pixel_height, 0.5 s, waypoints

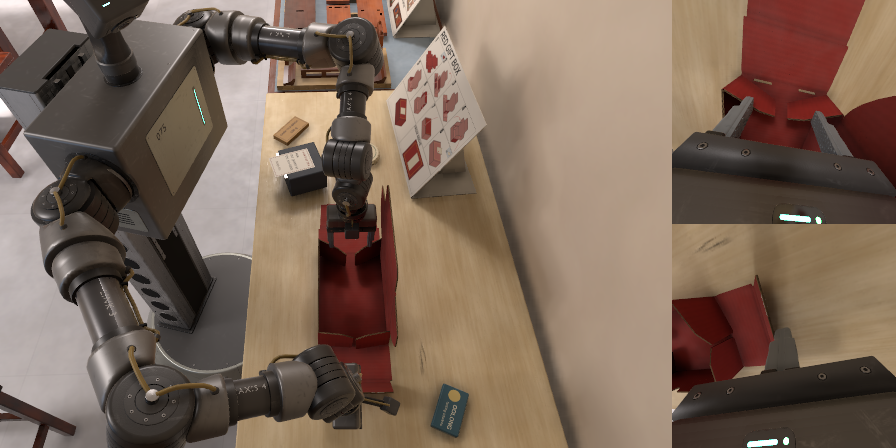R 36 961 248, 19 96 19, 0 20 -98, 0. L 32 942 614, 0 100 0, 100 0 2, 82. Base. Camera 1028, 0 82 58, 100 0 0

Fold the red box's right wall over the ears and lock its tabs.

R350382054524491521500 L349243073500500500499 B500500500
